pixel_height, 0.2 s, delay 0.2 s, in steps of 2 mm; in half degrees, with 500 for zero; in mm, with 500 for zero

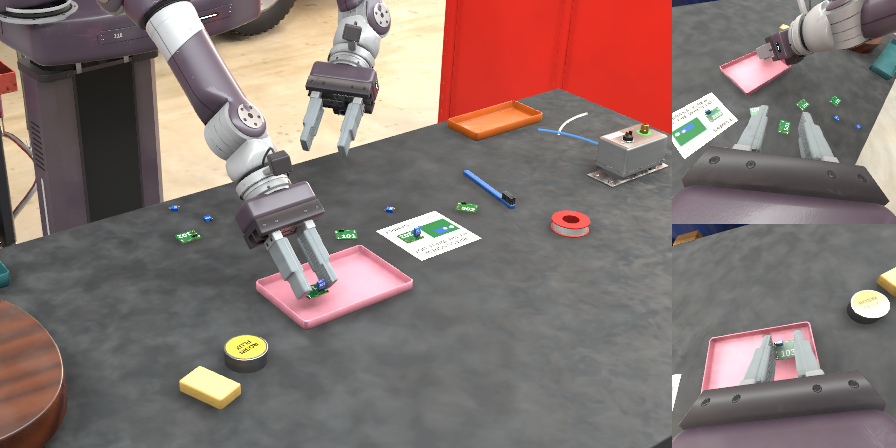R -15 689 1123, 47 64 -61, -80 2 -60, 29. L -4 615 1382, -25 54 -80, -96 -1 29, 44. Camera 1585, 1 48 88, 100 -2 0

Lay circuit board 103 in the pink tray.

R307282446500501501471 L324141485500500500500
